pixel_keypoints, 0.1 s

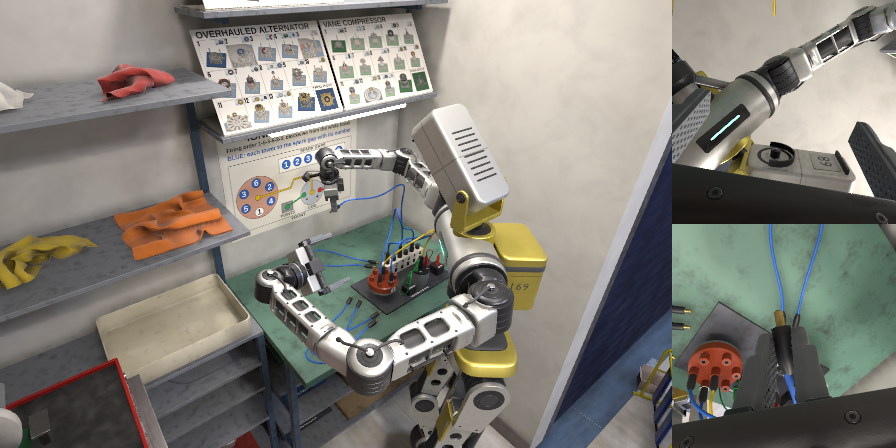R -6 -63 1538, 12 74 66, -3 -66 75, 14. L -1 88 1075, 72 -25 65, -39 -92 9, 110. Base. Camera 1043, -1 -86 -52

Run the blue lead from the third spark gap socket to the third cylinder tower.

R487446472500486475498481469 L462572500 B500500500
